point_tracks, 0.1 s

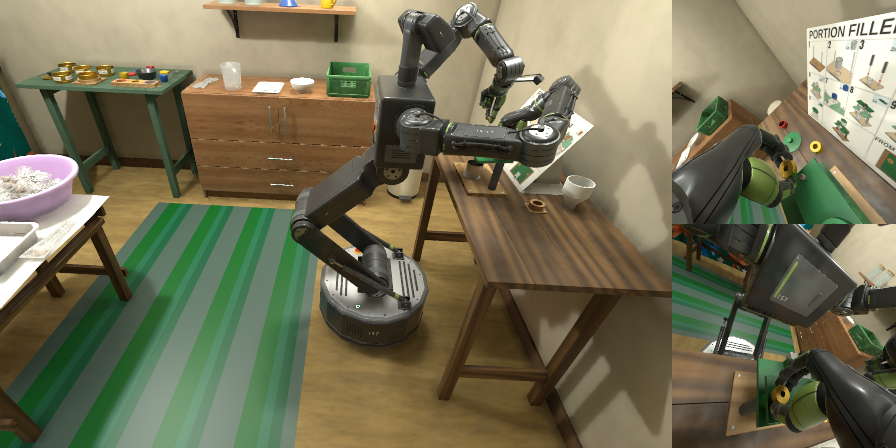R 574 -267 1213, -3 80 59, -85 -33 40, 19, tips 15 28 124, 23 63 125, 5 61 125, -10 43 56, -22 42 51. L 578 -395 1338, -4 80 60, -19 59 -79, 19, tips 15 -30 124, 24 -65 125, 6 -63 125, -10 -43 56, -22 -42 51. Base. Camera 1476, 3 -80 -60
0: (517.0, 108.5, 1.142)
1: (511.1, 145.2, 1.205)
2: (499.1, 142.4, 1.221)
3: (0.015, 0.028, 0.124)
4: (0.023, 0.063, 0.125)
5: (0.005, 0.061, 0.125)
6: (-0.010, 0.043, 0.056)
7: (-0.022, 0.042, 0.051)
10: (500.5, 83.6, 1.266)
11: (491.0, 118.7, 1.323)
12: (489.4, 115.0, 1.354)
13: (0.015, -0.030, 0.124)
14: (0.024, -0.065, 0.125)
15: (0.006, -0.063, 0.125)
16: (-0.010, -0.043, 0.056)
17: (-0.022, -0.042, 0.051)
base: (0.000, 0.000, 0.000)

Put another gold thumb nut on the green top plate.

0: (516.9, 109.5, 1.143)
1: (508.8, 145.6, 1.209)
2: (501.4, 143.9, 1.218)
3: (0.016, 0.045, 0.120)
4: (0.022, 0.052, 0.122)
5: (0.006, 0.054, 0.122)
7: (-0.021, 0.041, 0.052)
10: (500.9, 86.3, 1.263)
11: (491.2, 120.7, 1.325)
12: (490.0, 118.4, 1.344)
13: (0.017, -0.044, 0.120)
14: (0.023, -0.055, 0.123)
15: (0.006, -0.057, 0.123)
17: (-0.021, -0.041, 0.051)
